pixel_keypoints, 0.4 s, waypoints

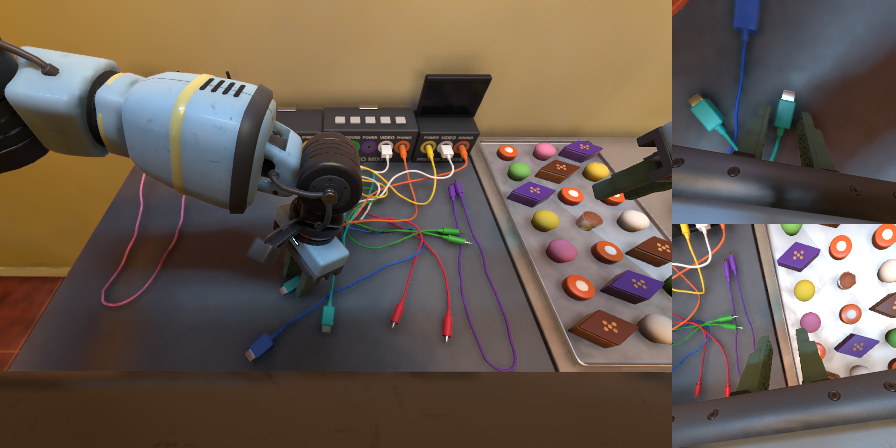R 346 -42 329, -1 25 97, 100 0 1, 27. L -64 89 438, -27 69 66, -58 -67 46, 30. Base. Head 0 55. Camera 430, 0 -57 -82

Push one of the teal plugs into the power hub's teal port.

R897362499763447500801447500 L475509508451566506467602507 B500499500 E499496
